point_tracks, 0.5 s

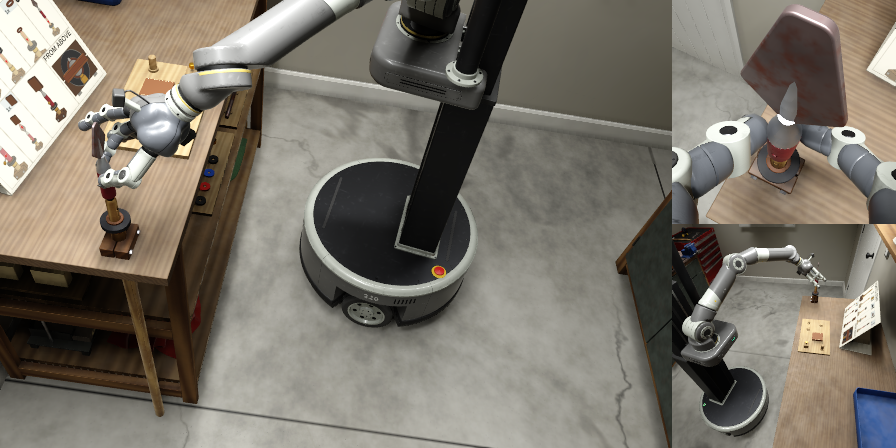R -395 -96 1112, -78 53 33, -30 -78 55, 20, tips 0 -23 175, 30 95 176, 0 20 177, -30 103 173. Base. Camera 1914, 12 -62 -77
0: (154.0, 126.8, 1.072)
1: (107.7, 175.8, 1.101)
2: (105.3, 158.9, 1.123)
3: (0.000, -0.023, 0.175)
4: (0.030, 0.095, 0.176)
5: (0.000, 0.020, 0.177)
6: (-0.030, 0.103, 0.173)
base: (0.000, 0.000, 0.000)

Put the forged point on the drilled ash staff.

0: (155.6, 140.3, 1.101)
1: (110.8, 185.8, 1.133)
2: (108.8, 175.2, 1.147)
3: (0.000, -0.009, 0.170)
5: (0.000, 0.001, 0.169)
6: (-0.030, 0.108, 0.170)
